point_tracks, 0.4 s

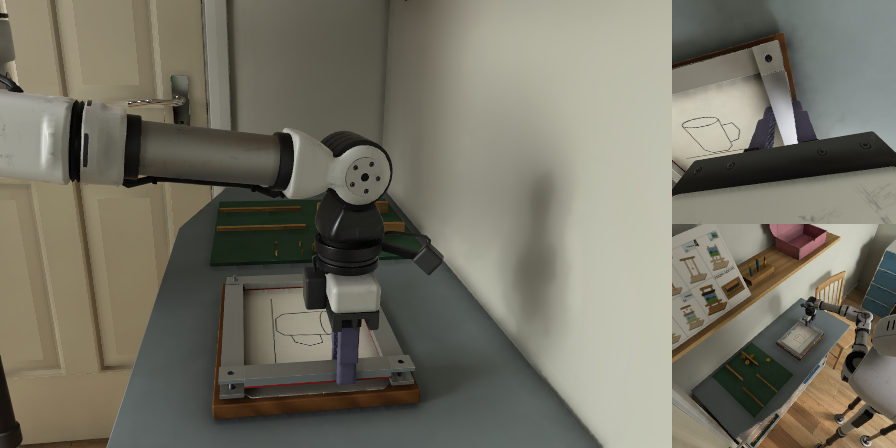R 9 156 616, -3 94 33, 15 33 -93, 25. Base. Camera 402, 2 -94 -34
0: (346.5, 263.9, 0.577)
1: (339.5, 351.6, 0.637)
2: (346.2, 374.6, 0.595)
base: (0.000, 0.000, 0.000)

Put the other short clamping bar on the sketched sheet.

0: (346.2, 268.5, 0.578)
1: (340.2, 358.7, 0.633)
2: (345.0, 375.4, 0.602)
